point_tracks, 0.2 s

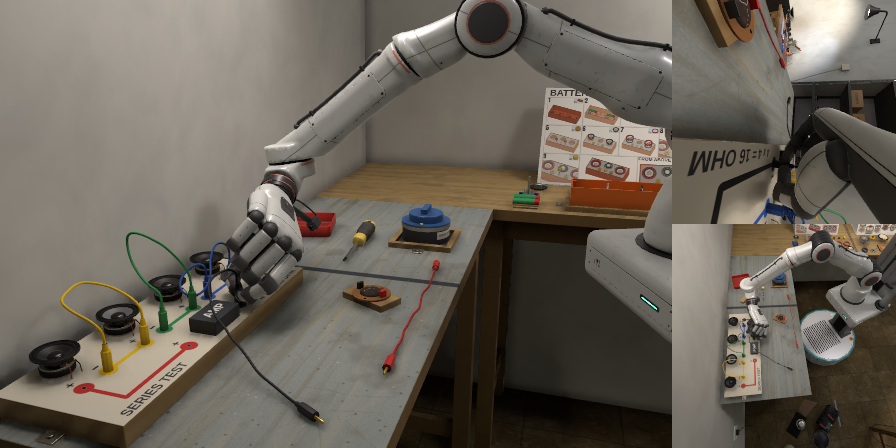R -161 114 963, -62 76 -22, 50 16 -85, 0, tips 23 53 154, 26 79 156, 10 63 89, -14 60 80, -31 59 72. Base. Camera 1232, -2 -96 -29
0: (280.3, 237.6, 0.989)
1: (228.8, 294.8, 0.972)
2: (233.4, 298.2, 0.955)
3: (0.023, 0.053, 0.154)
4: (0.026, 0.079, 0.156)
5: (0.010, 0.063, 0.089)
6: (-0.014, 0.060, 0.080)
7: (-0.031, 0.059, 0.072)
base: (0.000, 0.000, 0.000)

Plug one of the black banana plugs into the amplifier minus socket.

0: (280.4, 237.5, 0.989)
1: (228.9, 294.7, 0.972)
2: (233.5, 298.1, 0.955)
3: (0.023, 0.057, 0.152)
4: (0.026, 0.075, 0.154)
5: (0.010, 0.063, 0.090)
6: (-0.014, 0.060, 0.079)
7: (-0.030, 0.059, 0.072)
